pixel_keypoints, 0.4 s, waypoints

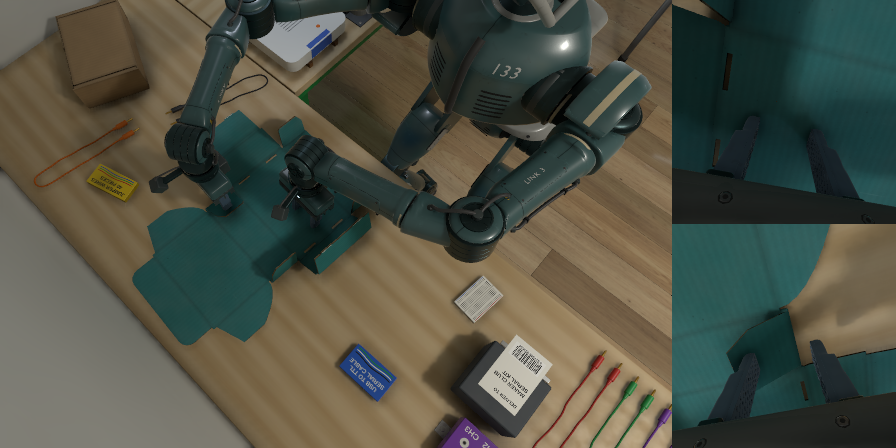R -249 -62 1001, 0 35 94, -67 -69 26, 50. L -63 -23 1010, -6 44 90, -68 -67 28, 47. Base. Camera 1725, -2 -37 -93

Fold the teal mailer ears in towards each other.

R347402452380462456358424460 L501429467481467464501496465
